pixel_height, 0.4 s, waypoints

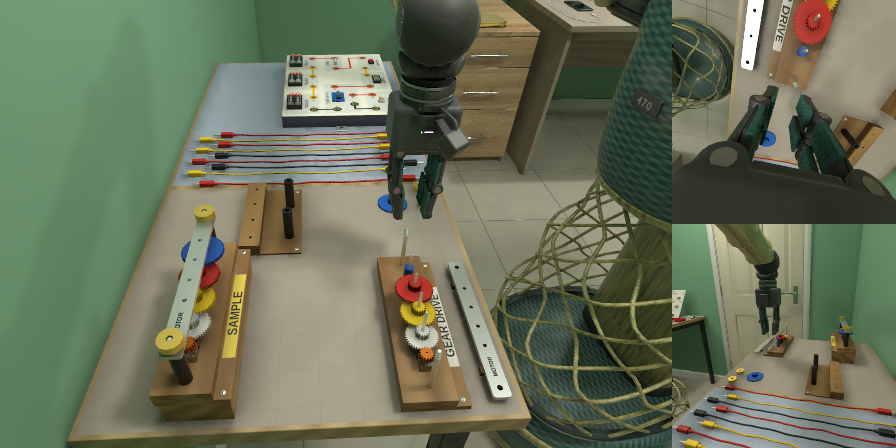R 107 376 496, 0 100 -1, -100 0 -5, 27. Camera 499, 0 65 76, 100 -1 0

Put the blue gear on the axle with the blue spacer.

R395182057501500500500
